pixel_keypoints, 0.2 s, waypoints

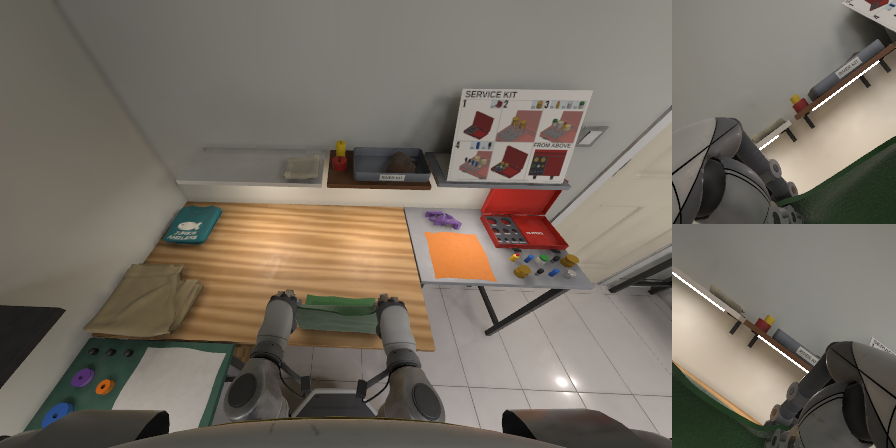R 115 221 592, -1 7 100, 0 -100 7, 0, tips 17 42 134, 25 53 135, 8 55 137, -11 51 132. L -109 213 601, 6 7 100, -8 100 -6, 0, tips 17 -42 135, 25 -52 135, 6 -53 136, -11 -51 131. Base. Head 0 48. Camera 848, 0 -67 -74

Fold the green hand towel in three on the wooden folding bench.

R554648501542629501542617501t507544475i493475486m496483491r500501500 L446640502458622501459611501t507456475i492525487m500515491r500500500 B500500500
